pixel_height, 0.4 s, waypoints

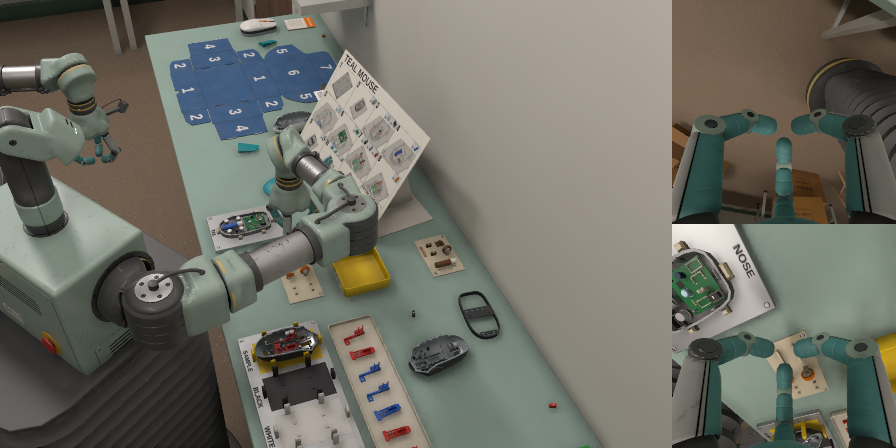R -87 1114 1117, 0 100 1, 81 1 -59, 23, tips 0 -20 133, 17 10 133, -17 10 132. L -556 1042 1278, 0 100 0, 94 0 -34, 18, tips 0 17 133, 14 -9 133, -15 -9 132. Base. Camera 1175, 1 70 72, 100 -1 0

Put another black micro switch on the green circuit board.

R335257059499569501498t500501500i499499500m501499500 L098159133500500500501t500500500i501500500m500500500 B500500500
